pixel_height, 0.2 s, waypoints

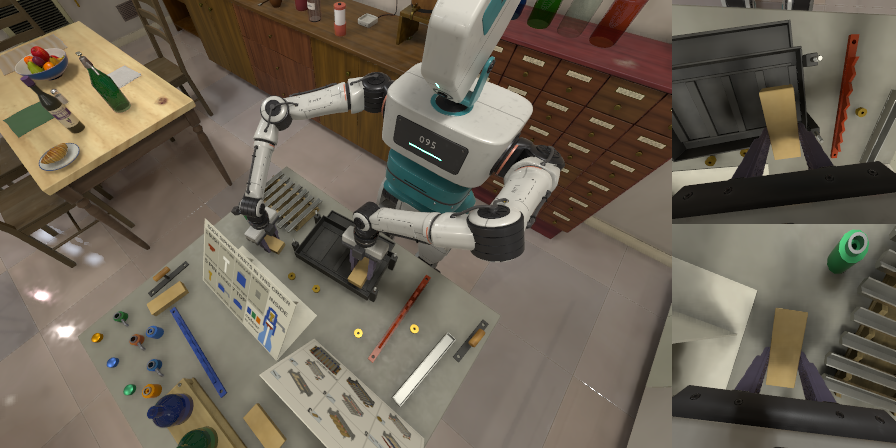R -297 973 489, -1 100 0, 49 0 87, 49. L 44 866 330, -4 98 -19, 83 -8 -55, 49. Base. Camera 986, -4 86 51, 100 5 0

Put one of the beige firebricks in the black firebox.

R271243014500500499490 L366265108500500499490
